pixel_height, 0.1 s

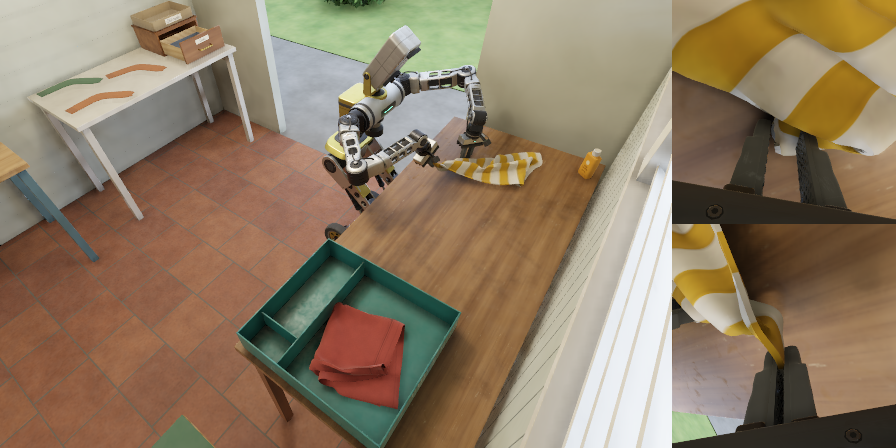R 371 1114 1348, 43 86 28, -63 51 -59, 3. L 546 1165 1444, -9 100 -3, -95 -10 -30, 22. Base. Camera 1180, -4 74 67, 100 5 0

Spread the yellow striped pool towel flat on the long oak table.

R431163065500500500498 L464157011501500500494 B500500500
